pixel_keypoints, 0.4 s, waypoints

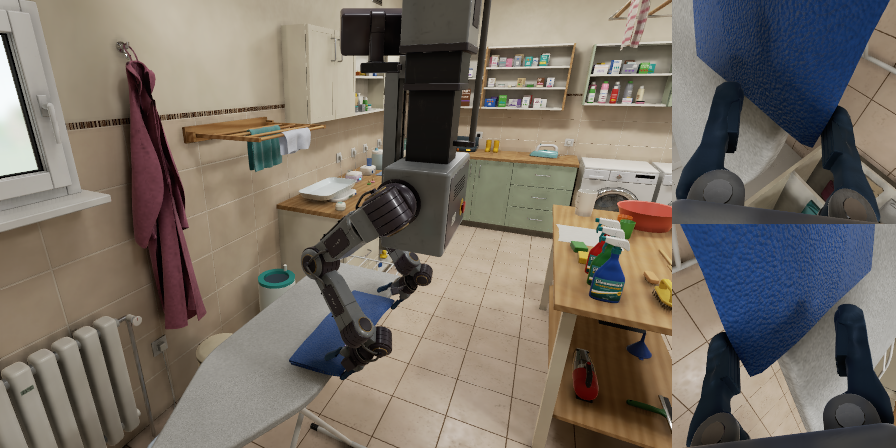R 192 275 1440, -62 55 55, -63 -77 6, 65. L 3 403 1097, -62 56 55, 63 77 -6, 53. Base. Camera 1664, -1 -94 -35

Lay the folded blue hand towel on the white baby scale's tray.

R581585487 L538684488518725488499690489 B500500500
